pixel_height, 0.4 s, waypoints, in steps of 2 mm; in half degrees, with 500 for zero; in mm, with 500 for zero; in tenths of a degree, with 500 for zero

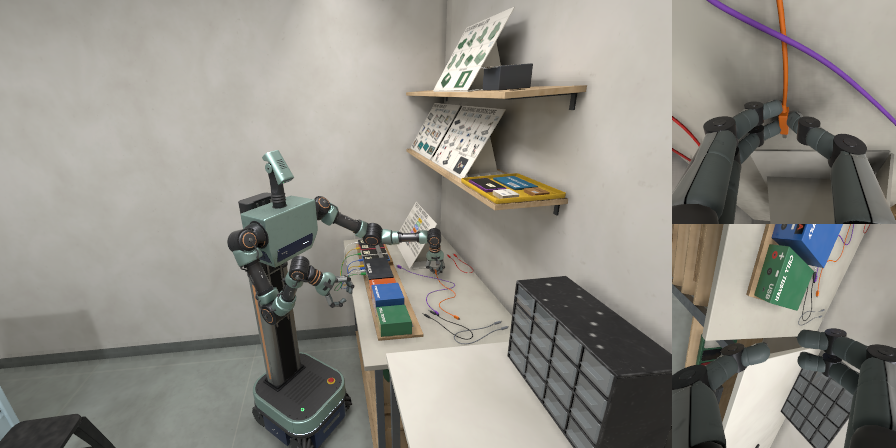R -10 747 1170, 72 67 17, 56 -71 43, 24, tips 0 -21 130, 12 20 131, -12 20 131. L 474 961 1701, 11 97 22, -99 8 13, 2, tips 0 10 145, 12 -9 146, -12 -9 147. Base. Camera 1800, -3 35 93, 100 8 0

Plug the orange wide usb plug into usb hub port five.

R347296526500500500501t500500500i500500500m500499500 L435268425500500500498t500487494i500511495m500511495 B500500500
